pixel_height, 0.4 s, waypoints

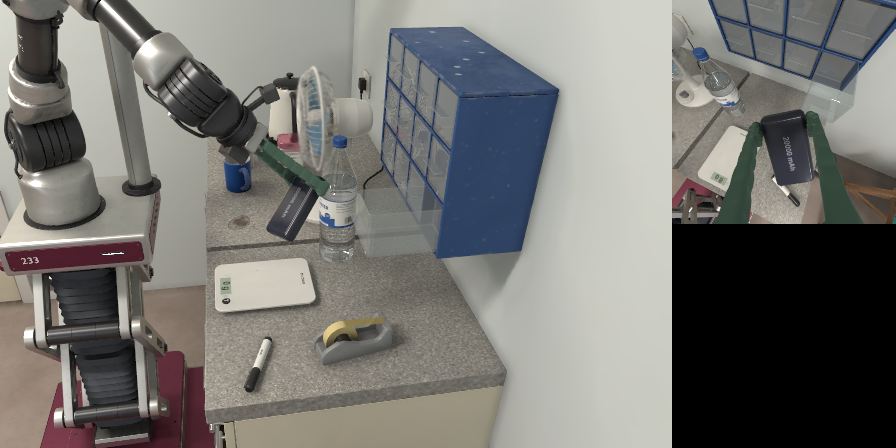R -41 468 883, 61 72 33, 65 -21 -73, 66. Camera 827, 1 53 85, 100 -3 0

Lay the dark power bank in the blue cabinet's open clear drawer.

R348140451530541478490
